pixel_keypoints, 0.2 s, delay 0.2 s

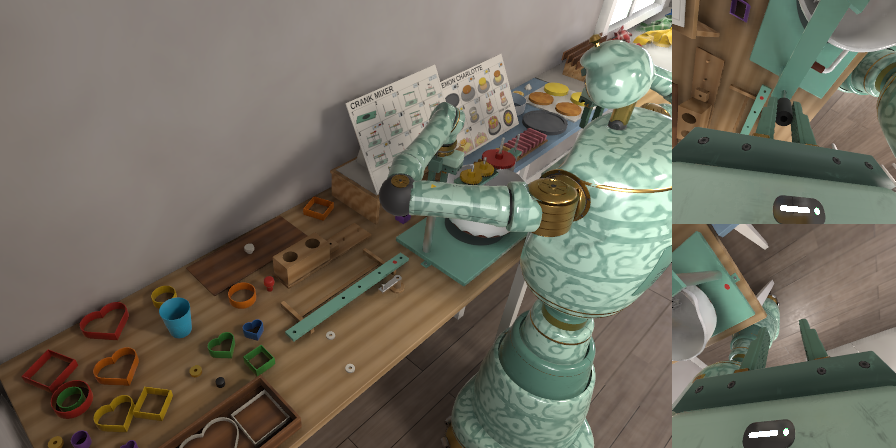R 796 -319 1651, -1 77 64, 88 -30 37, 42. L 278 -103 1458, 0 76 65, 85 35 -40, 20. Base. Camera 1943, 0 -76 -65

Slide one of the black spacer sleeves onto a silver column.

R763294500 L605390502603446505596442499 B500500500
